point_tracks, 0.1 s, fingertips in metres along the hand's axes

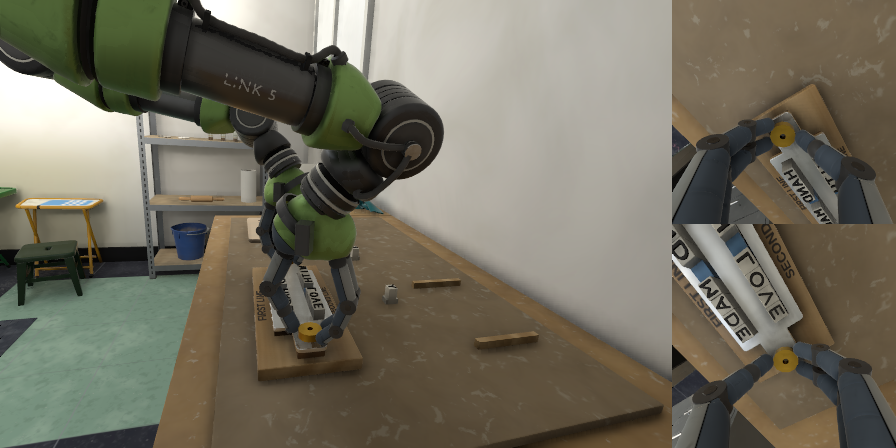R -31 116 392, -7 96 27, 98 12 -17, 22, tips 0 -20 146, 12 19 147, -12 20 147. L -86 54 602, -7 96 27, 93 16 -34, 22, tips 0 20 146, 12 -19 147, -12 -19 147. Base. Camera 1080, 7 -96 -27
0: (313.5, 223.8, 0.359)
1: (290.9, 319.3, 0.396)
2: (325.7, 325.5, 0.388)
3 thumb: (0.000, -0.020, 0.146)
4 index: (0.012, 0.019, 0.147)
5 middle: (-0.012, 0.020, 0.147)
10: (288.9, 186.7, 0.570)
11: (297.3, 255.3, 0.595)
12: (276.6, 250.8, 0.609)
13 thumb: (0.000, 0.020, 0.146)
14 index: (0.012, -0.019, 0.147)
15 middle: (-0.012, -0.019, 0.147)
base: (0.000, 0.000, 0.000)

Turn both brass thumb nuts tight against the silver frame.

0: (313.4, 224.7, 0.360)
1: (297.5, 320.7, 0.396)
2: (318.4, 325.4, 0.389)
3 thumb: (0.000, -0.016, 0.144)
4 index: (0.012, 0.017, 0.146)
5 middle: (-0.012, 0.016, 0.145)
10: (288.6, 187.6, 0.570)
11: (292.7, 255.5, 0.597)
12: (280.3, 252.3, 0.608)
13 thumb: (0.000, 0.016, 0.144)
14 index: (0.012, -0.016, 0.146)
15 middle: (-0.012, -0.015, 0.145)
